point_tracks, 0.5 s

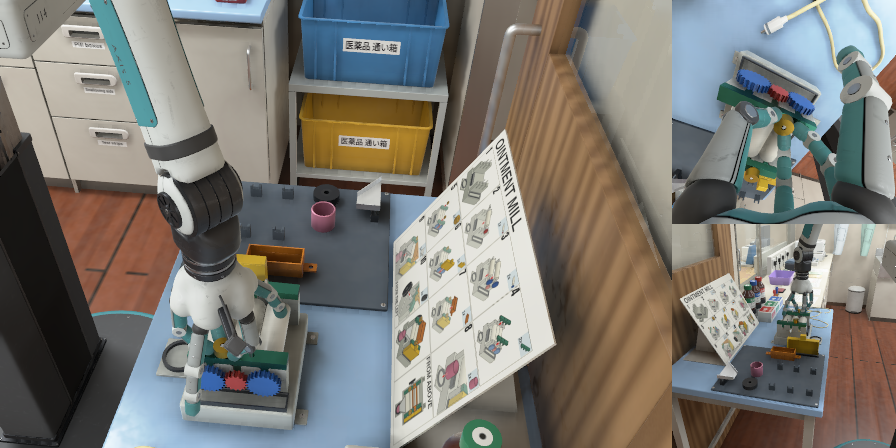R -148 158 806, -3 75 66, -85 -37 38, 19, tips 0 -18 146, 89 -29 145, 10 14 147, -10 14 146, -88 -29 145. Base. Camera 776, 4 -75 -66
0: (212.3, 280.7, 0.726)
1: (233.3, 350.6, 0.798)
2: (209.8, 337.1, 0.813)
3: (0.000, -0.018, 0.146)
4: (0.089, -0.029, 0.145)
5: (0.010, 0.014, 0.147)
6: (-0.010, 0.014, 0.146)
7: (-0.088, -0.029, 0.145)
base: (0.000, 0.000, 0.000)

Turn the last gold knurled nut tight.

0: (213.3, 280.4, 0.727)
1: (238.5, 340.5, 0.811)
2: (205.3, 346.2, 0.802)
3: (0.000, -0.020, 0.147)
5: (0.011, 0.016, 0.147)
6: (-0.012, 0.016, 0.147)
7: (-0.089, -0.029, 0.145)
